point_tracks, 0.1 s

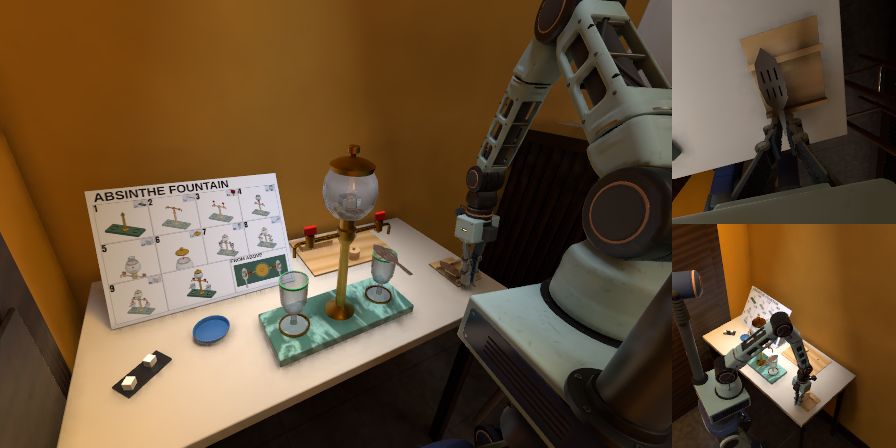R 373 149 857, 0 94 35, 89 -17 43, 9. Base. Camera 535, 6 -89 -46
0: (473.9, 236.7, 0.815)
1: (463.7, 277.2, 0.851)
2: (470.9, 274.7, 0.863)
base: (0.000, 0.000, 0.000)

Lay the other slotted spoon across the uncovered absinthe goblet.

0: (474.2, 233.3, 0.806)
1: (465.0, 274.0, 0.844)
2: (470.0, 272.2, 0.852)
